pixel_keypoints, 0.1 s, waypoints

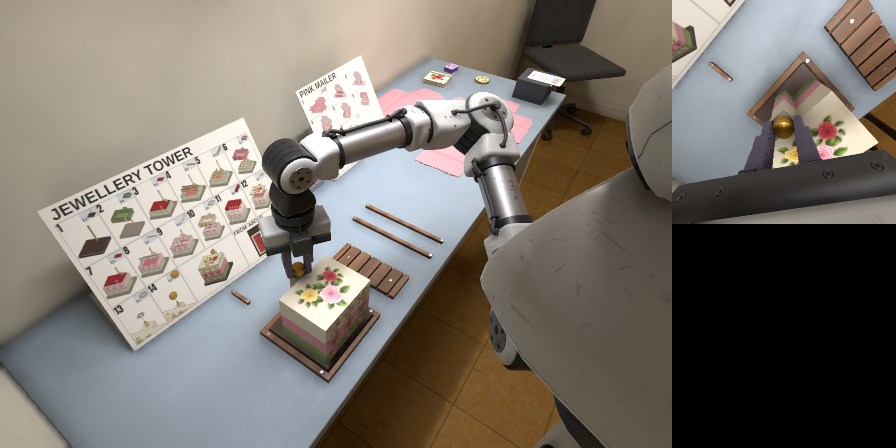R -69 80 759, -1 73 68, 94 -23 25, 24. Base. Camera 1525, 1 -72 -69

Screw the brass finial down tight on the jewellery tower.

R457490501456564509467562495 B501500500
